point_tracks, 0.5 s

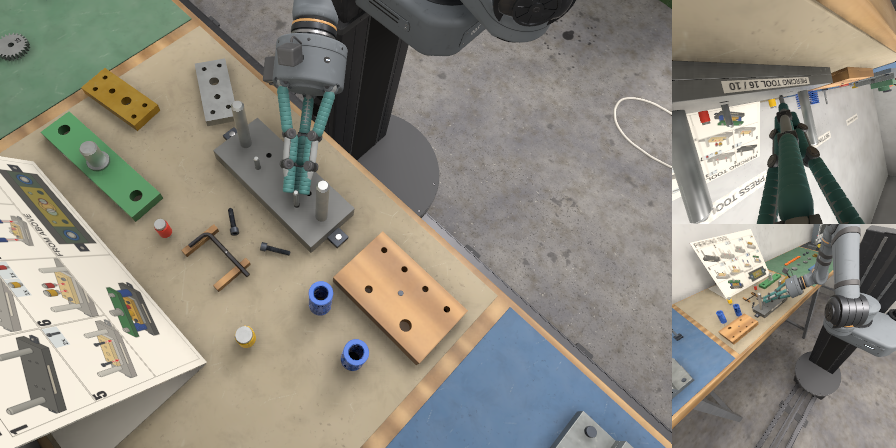R -55 -55 697, -11 99 7, 86 6 50, 10. Base. Camera 1564, 5 -39 -92
0: (305.4, 99.6, 0.689)
1: (286.8, 183.2, 0.690)
2: (305.6, 185.4, 0.705)
base: (0.000, 0.000, 0.000)

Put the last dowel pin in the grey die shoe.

0: (305.5, 101.7, 0.694)
1: (290.2, 185.2, 0.697)
2: (302.7, 186.6, 0.707)
